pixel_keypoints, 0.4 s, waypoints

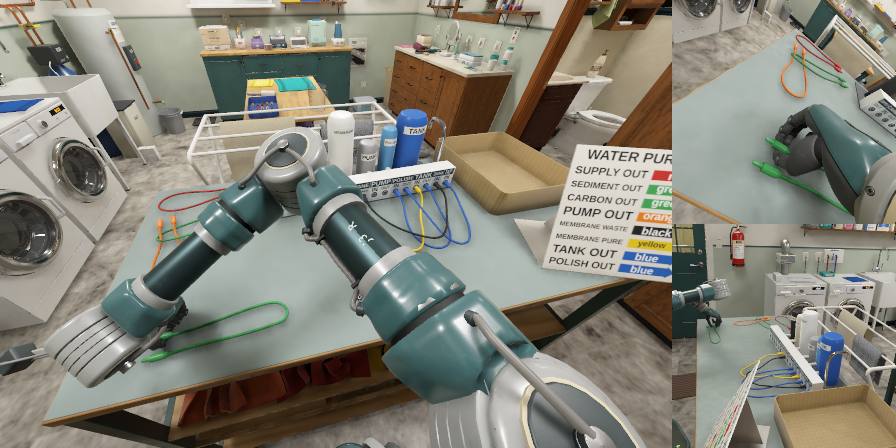R -347 222 494, -10 75 66, -30 -65 70, 14, tips 16 32 124, 23 61 125, 6 62 124, -10 40 66, -21 39 59. Base. Head -36 43. Camera 1374, 0 -73 -68

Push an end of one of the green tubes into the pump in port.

R302617503326672512329658492t501517494i499491497m499492497r500500496l501501496 B500500500 E500500
